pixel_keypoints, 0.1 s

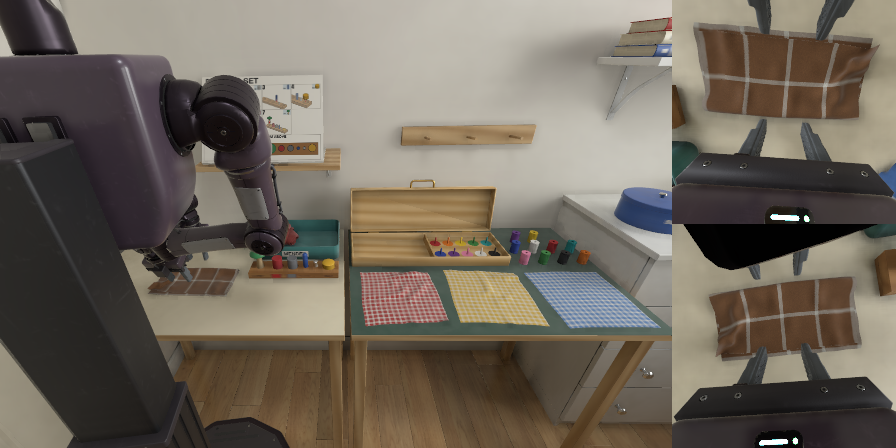R -501 172 989, 5 64 77, 100 2 -7, 48. L -493 115 1099, 2 89 45, -100 -2 7, 48. Base. Camera 1482, -2 -88 -48

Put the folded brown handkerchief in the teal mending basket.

R328548502 L354503501353547501371548501 B500500500
